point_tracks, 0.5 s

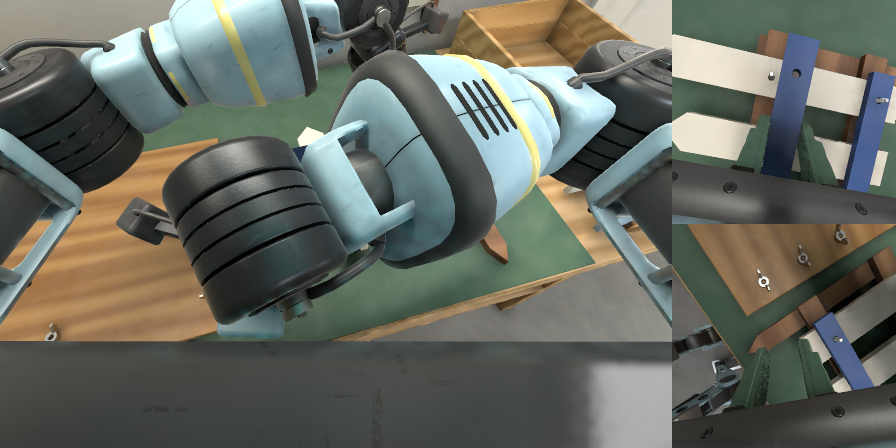R -87 63 344, -23 29 93, 5 -95 31, 30. L 96 -152 485, 33 38 87, 29 83 -47, 29. Base. Head 0 60. Camera 1247, 0 -50 -87
0: (258.9, 259.9, 0.233)
1: (256.7, 300.2, 0.337)
2: (262.3, 256.4, 0.352)
10: (379.6, 68.4, 0.381)
11: (400.4, 140.1, 0.474)
12: (388.7, 119.4, 0.497)
base: (0.000, 0.000, 0.000)
head: (0.001, 1.049)

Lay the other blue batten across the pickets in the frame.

0: (259.0, 259.4, 0.233)
1: (256.8, 300.0, 0.337)
2: (262.3, 256.2, 0.352)
10: (371.4, 66.3, 0.401)
11: (389.6, 129.7, 0.500)
12: (384.9, 121.2, 0.510)
